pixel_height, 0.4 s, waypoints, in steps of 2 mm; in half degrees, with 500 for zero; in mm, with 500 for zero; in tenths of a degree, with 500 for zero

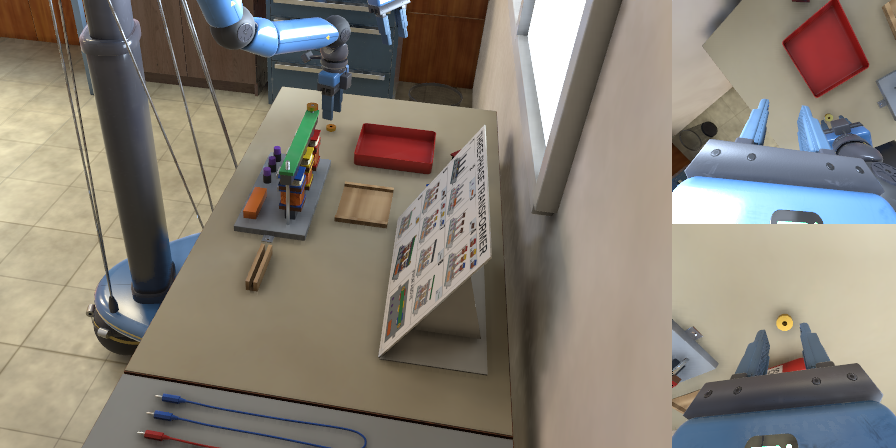R 22 829 1592, 0 100 -1, 42 1 91, 44. L 175 621 1615, 25 97 -5, -81 18 -56, 42. Base. Camera 1672, 2 61 79, 100 -4 0

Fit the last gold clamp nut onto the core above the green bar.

R330123401501500500500 L394035525 B500500500
